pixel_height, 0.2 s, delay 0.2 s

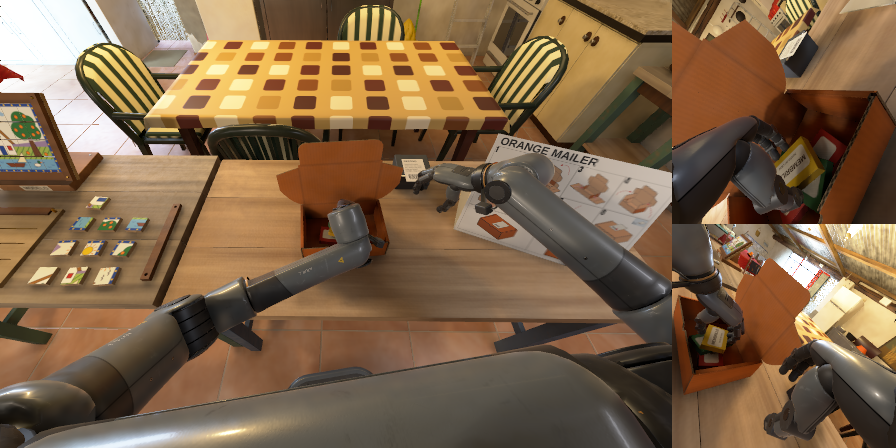R 251 494 439, -13 98 14, -64 -19 75, 59, tips 17 9 123, 27 84 125, 6 85 125, -16 85 121. L 24 609 424, -23 97 11, -27 4 -96, 52, tips 17 -12 124, 27 -83 125, 6 -78 124, -15 -76 121. Base. Head -8 54. Camera 670, 0 81 58, 100 0 0

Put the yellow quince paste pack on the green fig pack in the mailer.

R429197175500500500499t500500500i500501500m500500500r500500500 L343227057499500500522t500509500i501491500m500484501r499485500 B500500500
